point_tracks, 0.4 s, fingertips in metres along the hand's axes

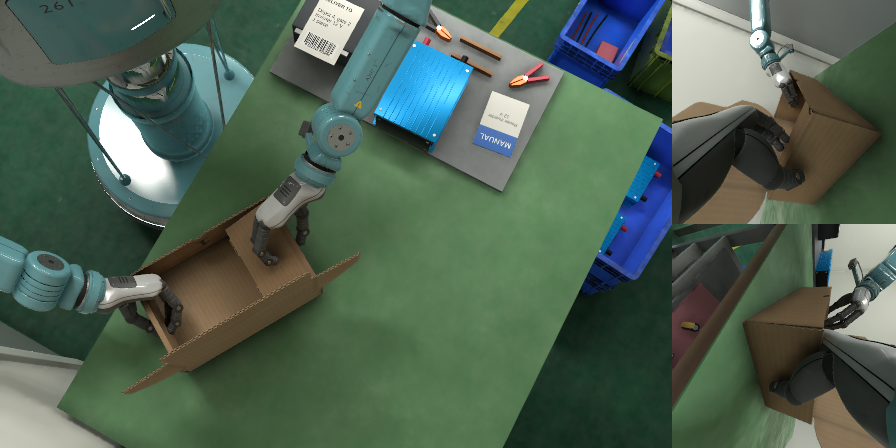R -279 166 1368, 36 74 57, 84 -52 15, 3, tips 16 34 124, 20 52 123, 5 52 124. L -84 37 1349, 4 72 69, 81 -43 40, 44, tips 15 -16 125, 21 -78 126, 4 -72 125. Base. Camera 1408, 0 -21 -98
0: (126.9, 273.1, 1.300)
1: (157.7, 329.0, 1.366)
2: (170.1, 321.3, 1.370)
3 thumb: (0.016, 0.034, 0.124)
4 index: (0.020, 0.052, 0.123)
5 middle: (0.005, 0.052, 0.124)
10: (275.8, 190.2, 1.266)
11: (299.1, 237.2, 1.362)
12: (266.0, 254.8, 1.337)
13 thumb: (0.015, -0.016, 0.125)
14 index: (0.021, -0.078, 0.126)
15 middle: (0.004, -0.072, 0.125)
base: (0.000, 0.000, 0.000)

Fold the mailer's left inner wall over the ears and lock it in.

0: (126.4, 272.4, 1.306)
1: (158.3, 327.4, 1.373)
2: (168.9, 320.7, 1.376)
3 thumb: (0.023, 0.065, 0.110)
4 index: (0.020, 0.035, 0.115)
5 middle: (0.005, 0.040, 0.117)
10: (263.7, 198.1, 1.285)
11: (299.5, 240.0, 1.376)
12: (269.4, 257.4, 1.365)
13 thumb: (0.015, -0.020, 0.124)
14 index: (0.021, -0.073, 0.125)
15 middle: (0.004, -0.068, 0.125)
